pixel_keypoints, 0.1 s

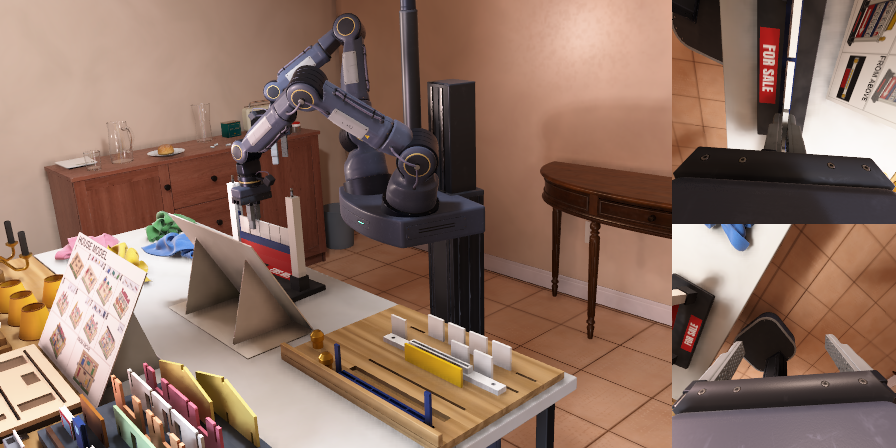R -189 -228 2294, 7 95 29, 19 -30 94, 110. L -240 1 1992, 7 95 29, -74 24 -62, 5. Base. Camera 737, -7 -95 -29

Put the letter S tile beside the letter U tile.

R441347500439405500449393500 L414440500413502498424497502 B500500500
